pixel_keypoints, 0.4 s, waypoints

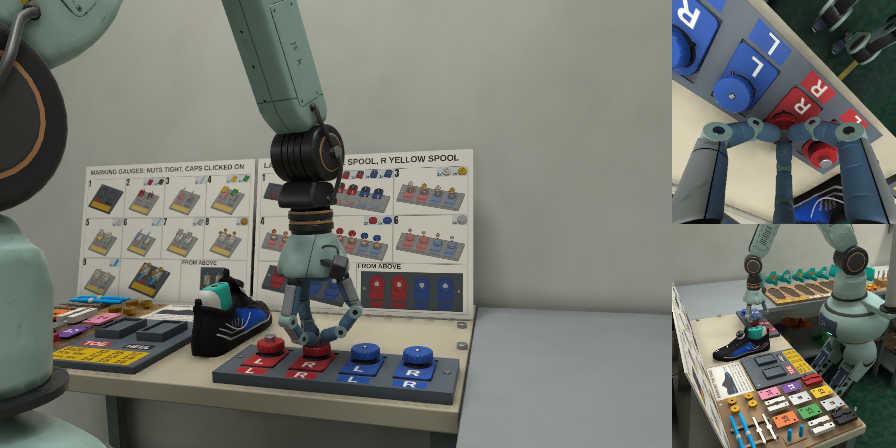R -26 158 710, 4 99 10, -99 3 13, 10, tips 0 -13 132, 12 7 133, -11 6 132. Base. Camera 265, -4 -99 -10

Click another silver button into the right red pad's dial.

R476542500493673500467673500t500498500i502501500m499501500 B500500500
